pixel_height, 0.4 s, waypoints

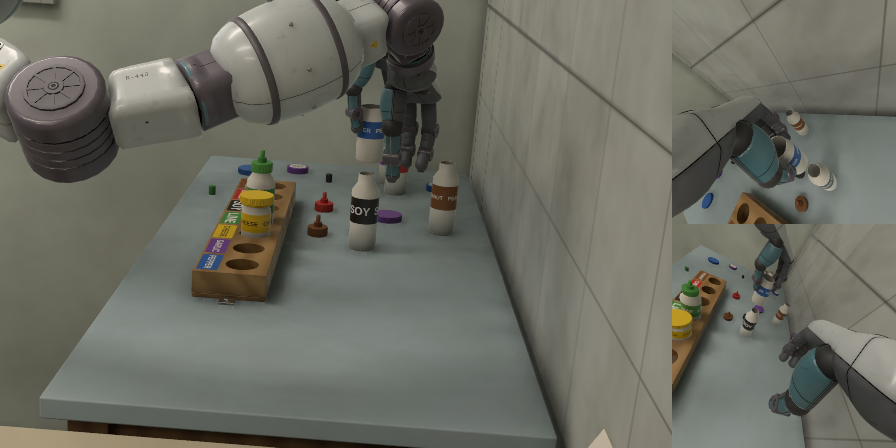R 121 337 1434, 0 100 0, 42 0 91, 64, tips 22 16 154, 34 100 155, 9 100 155. L 83 333 1719, 1 100 0, -77 0 -64, 40, tips 21 -27 153, 34 -88 154, 9 -88 154. Base. Camera 554, 2 29 96, 100 -7 0

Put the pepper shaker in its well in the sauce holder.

R403161218500500500501t500499500i500501500m500500500 L337117237500513501485t501487497i500507498m500507498 B500500500
